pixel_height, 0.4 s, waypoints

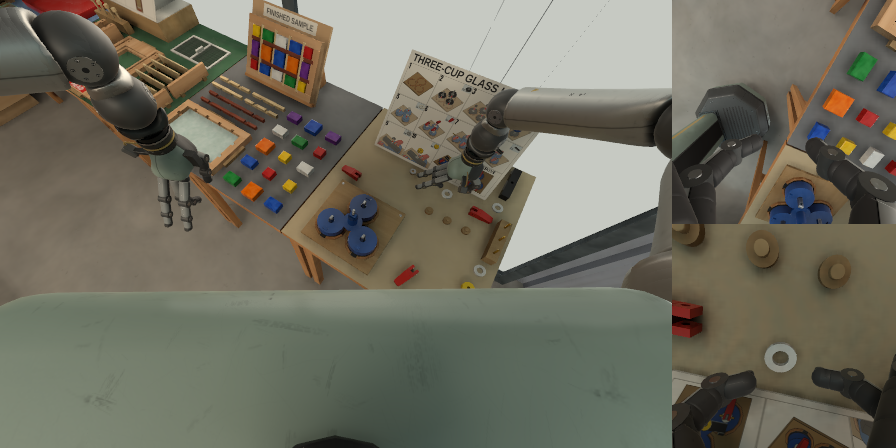R 365 690 448, 0 100 0, -97 0 24, 45, tips 0 -32 129, 23 101 131, 0 31 131, -23 101 131. L -314 499 327, 0 100 0, 21 0 98, 39, tips 0 29 145, 23 -102 129, 0 -27 146, -23 -102 129. Base. Camera 722, 0 91 42, 100 0 0

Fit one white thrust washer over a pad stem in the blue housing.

R445194000500500500499t500500500i500503497m500500500r500503497 L200187223500500500501t500500500i500500500m500499500r500500500
